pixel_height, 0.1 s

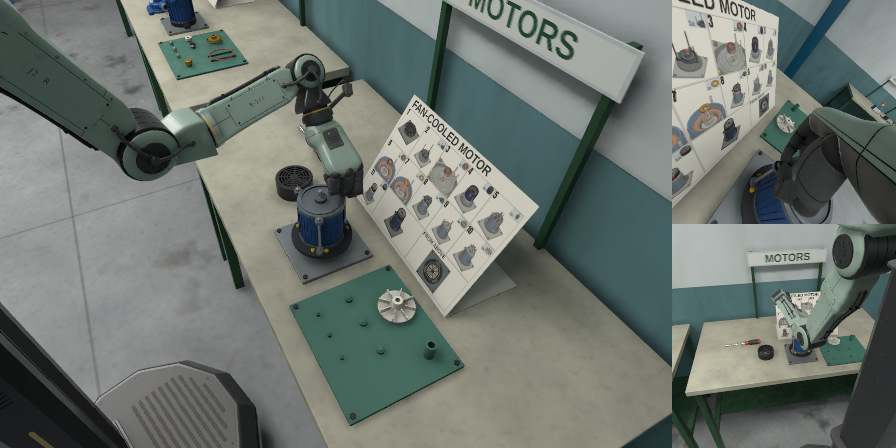R 14 692 760, 1 100 0, 51 0 -86, 0, tips 20 43 129, 25 65 131, 8 54 78, -13 51 70. Base. Camera 835, 0 72 69, 100 0 0

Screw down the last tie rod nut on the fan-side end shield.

R343190141500541501501t504512494i502490494m500500500r500501499 B500500500
